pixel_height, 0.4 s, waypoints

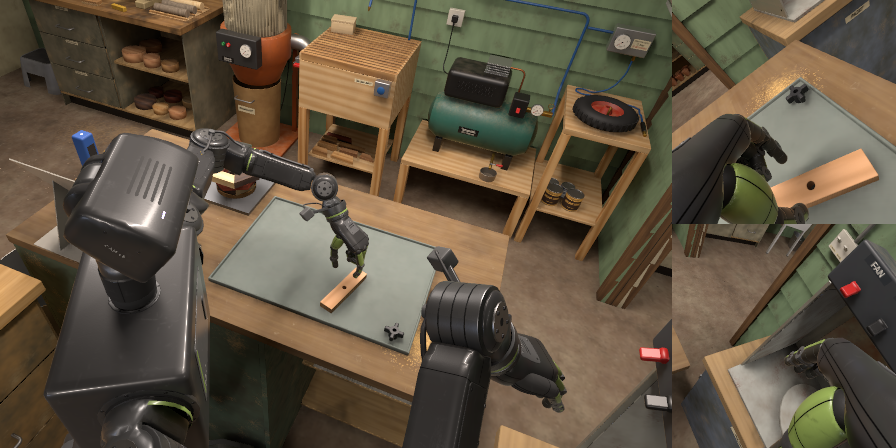R 252 562 312, 0 100 0, 98 0 19, 96, tips 15 -12 123, 21 106 124, 4 106 125, -13 107 122, -28 104 102. L 90 908 828, -7 98 -16, -84 3 54, 29, tips 15 -16 124, 15 -77 125, 6 -43 74, -10 -40 66, -22 -39 60. Base. Camera 991, 5 67 74, 100 -7 0

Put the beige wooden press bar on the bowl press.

R496387430500500500500 L344277059500511500499t500501500m500500500r500500500l501500500 B500500500
